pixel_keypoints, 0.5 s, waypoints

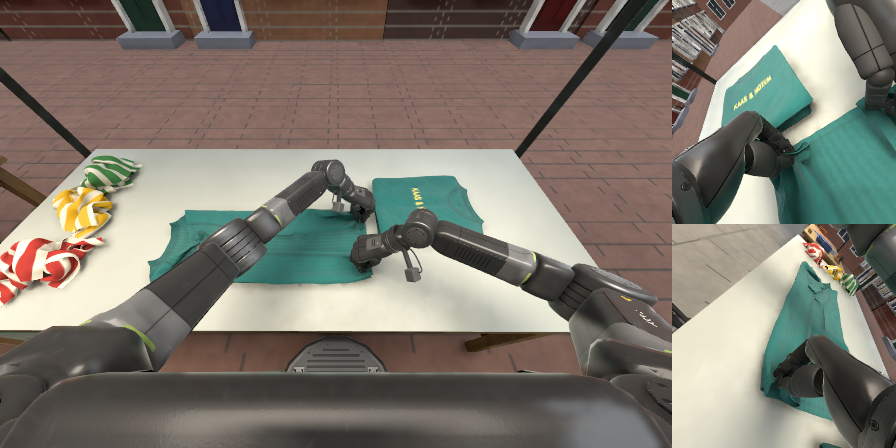R 80 127 651, 0 58 81, -100 -7 5, 0, tips 13 41 125, 22 52 126, 3 53 126, -13 47 122, -28 49 110. L 84 -18 755, 0 58 82, -100 7 -5, 0, tips 15 -38 125, 22 -52 126, 4 -51 125, -13 -47 122, -28 -49 110. Base. Head 0 54. Camera 1433, 0 -58 -81

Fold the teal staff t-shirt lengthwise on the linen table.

R530533501529564501522563501t505535483i497480491m501489494r500500500l500501500 L527454501521491501527490501t504465483i497520490m501509495r500499500l500500500 B500500500 E499500
